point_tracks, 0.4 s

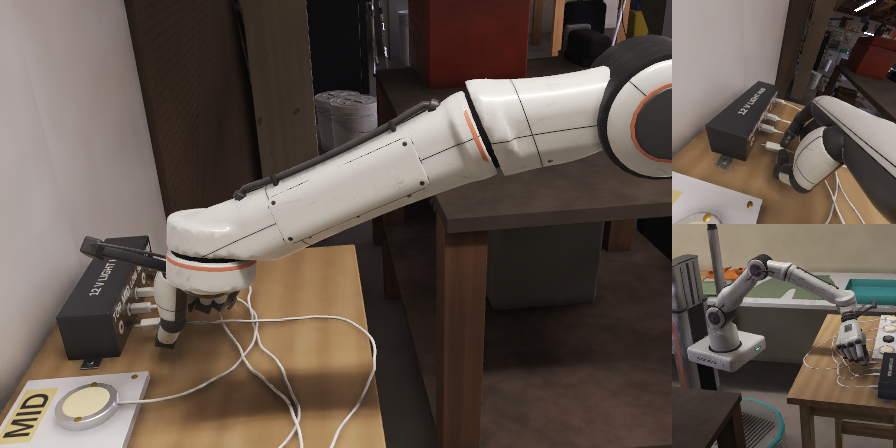R -226 139 878, -34 77 54, 2 -57 82, 0, tips 24 52 155, 27 78 158, 9 64 89, -15 61 79, -31 59 72. Camera 503, -6 -90 -42
0: (187.5, 260.2, 0.813)
1: (166.3, 330.6, 0.869)
2: (169.7, 320.3, 0.886)
3: (0.024, 0.052, 0.155)
4: (0.027, 0.078, 0.158)
5: (0.009, 0.064, 0.089)
6: (-0.015, 0.061, 0.079)
7: (-0.031, 0.059, 0.072)

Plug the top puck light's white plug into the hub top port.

0: (177.7, 260.9, 0.811)
1: (157.2, 331.5, 0.868)
2: (160.8, 321.1, 0.884)
3: (0.025, 0.058, 0.152)
4: (0.027, 0.071, 0.154)
7: (-0.030, 0.059, 0.072)
